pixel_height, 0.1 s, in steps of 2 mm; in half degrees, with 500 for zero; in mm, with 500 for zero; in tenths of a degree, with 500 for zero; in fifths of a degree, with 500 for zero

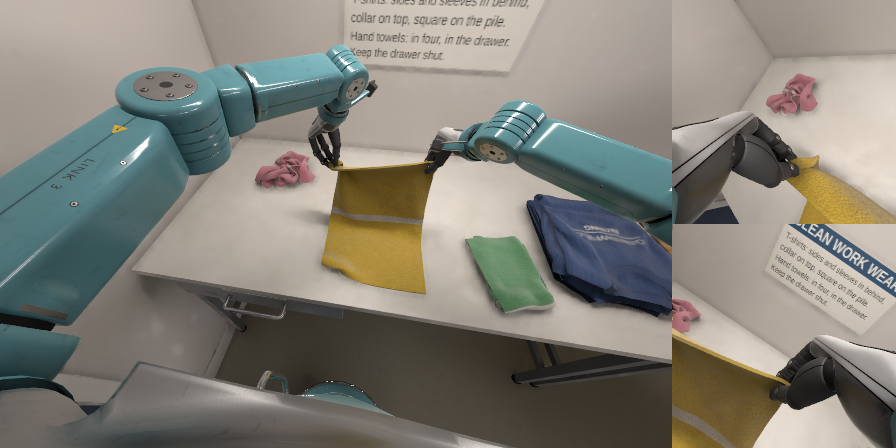R 231 335 469, -16 96 22, 17 -20 97, 0, tips 15 37 125, 21 47 125, 4 48 126. L -14 350 513, 24 97 -10, 79 -25 -55, 0, tips 16 -35 124, 22 -49 125, 5 -48 126. Base. Head 10 50. Camera 1396, 0 77 64, 100 0 0

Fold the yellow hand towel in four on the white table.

R426168521503500500500t505538480i496477488m500486492 L330162515503503502500t504463481i496526486m500513492
